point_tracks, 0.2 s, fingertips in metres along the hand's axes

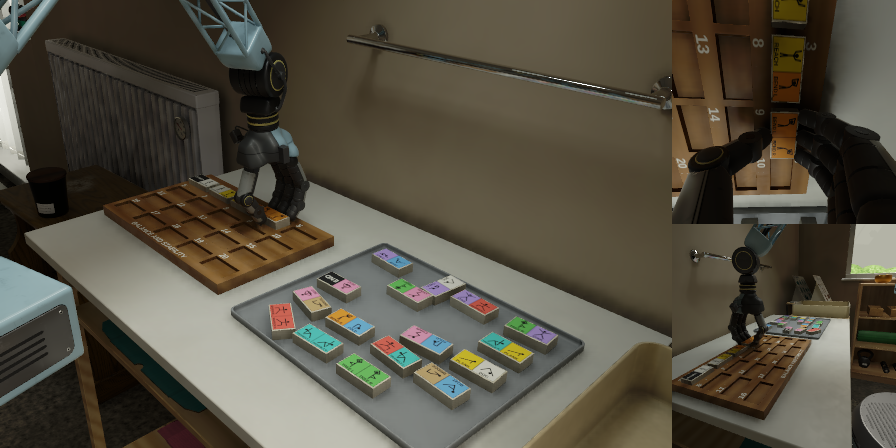R -130 -28 1323, 4 88 47, 74 -34 59, 31, tips 0 -28 175, 30 26 178, 0 26 178, -30 26 178. Camera 1365, 1 -90 -44
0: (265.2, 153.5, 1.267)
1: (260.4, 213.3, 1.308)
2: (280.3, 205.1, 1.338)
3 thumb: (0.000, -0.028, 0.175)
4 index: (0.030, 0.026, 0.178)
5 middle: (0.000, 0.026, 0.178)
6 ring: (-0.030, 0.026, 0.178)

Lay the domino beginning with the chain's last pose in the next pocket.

0: (266.0, 153.5, 1.267)
1: (263.2, 212.1, 1.312)
2: (277.4, 206.4, 1.334)
3 thumb: (0.000, -0.011, 0.169)
4 index: (0.030, 0.016, 0.175)
5 middle: (0.000, 0.017, 0.175)
6 ring: (-0.030, 0.016, 0.176)
